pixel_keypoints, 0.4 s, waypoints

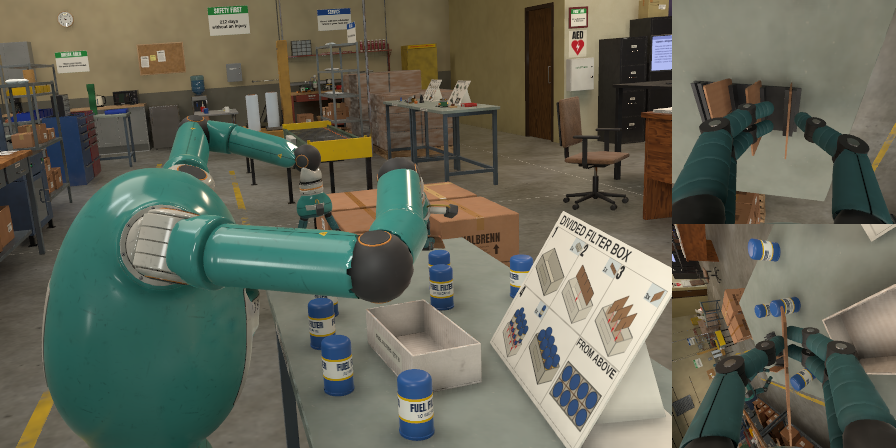R 177 23 1370, 30 43 85, -15 90 -40, 0, tips 0 -6 145, 12 9 147, -12 9 146. L -38 63 1779, 15 96 23, -97 19 -14, 23, tips 0 21 146, 12 -19 146, -12 -19 146. Base. Camera 576, -7 -97 -23

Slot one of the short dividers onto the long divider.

Rt500510496i500492496m500492497 L476475503476543503489539503t500496498i500503499m500503499 B500500500
